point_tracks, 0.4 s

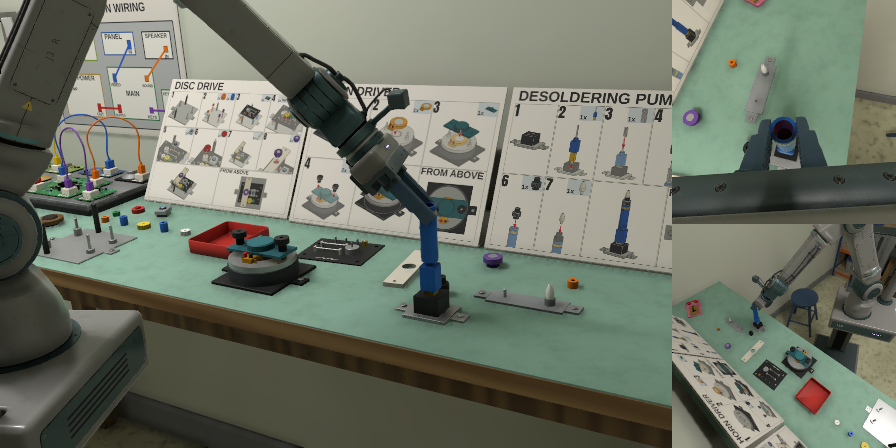R 131 -18 1131, 70 71 7, -25 34 -91, 24. Base. Camera 518, -8 -94 -32
0: (367.8, 150.0, 1.122)
1: (428.6, 205.2, 1.151)
2: (424.1, 215.3, 1.111)
base: (0.000, 0.000, 0.000)

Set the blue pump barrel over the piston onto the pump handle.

0: (367.6, 150.2, 1.123)
1: (429.2, 203.7, 1.158)
2: (423.2, 217.0, 1.105)
